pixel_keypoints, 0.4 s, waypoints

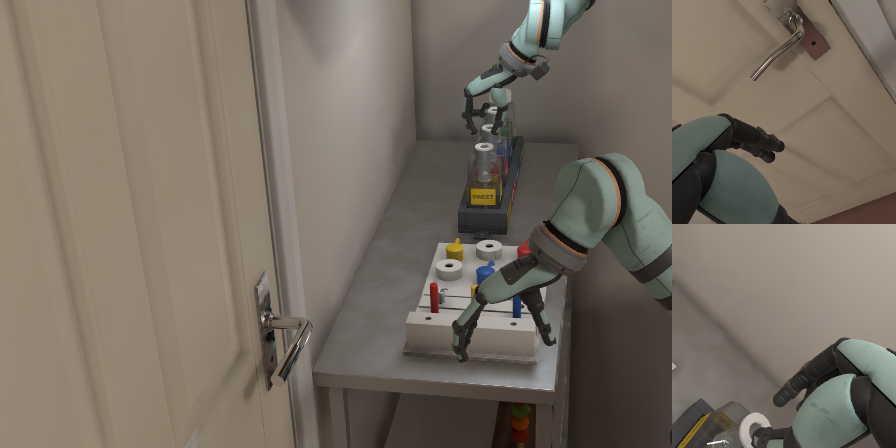R 251 -162 1761, 7 90 44, -97 -4 25, 12, tips 12 22 104, 12 57 105, 6 37 62. L 188 132 1152, 8 90 43, 99 -11 6, 81, tips 13 10 103, 18 -89 104, 3 -89 105. Base. Camera 828, -7 -90 -44

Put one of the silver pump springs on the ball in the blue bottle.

R644276416657385420634384421t500500500i500500500m500500500 L666534500 B500500500
